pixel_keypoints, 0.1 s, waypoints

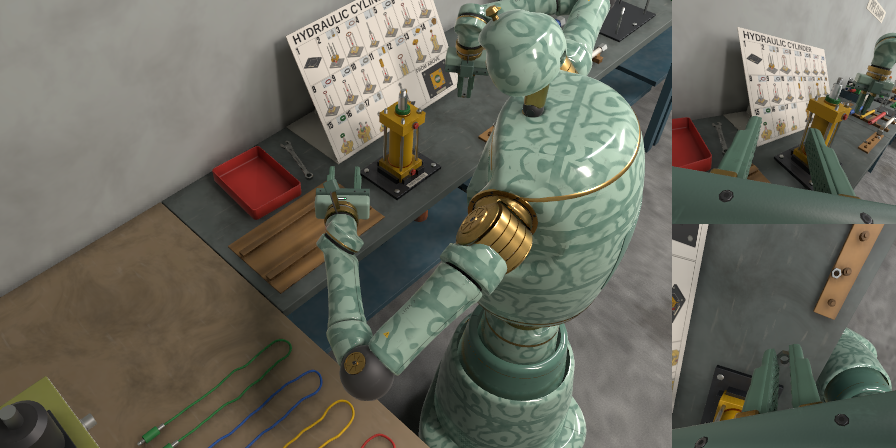R 338 -347 1836, 4 67 74, 97 13 -18, 12. L 19 -110 1516, 5 -71 70, 100 1 -6, 44. Base. Camera 1271, -4 -68 -73

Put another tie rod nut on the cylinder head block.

R606235472598296472607295475 L505480500522423500493423500 B500500500
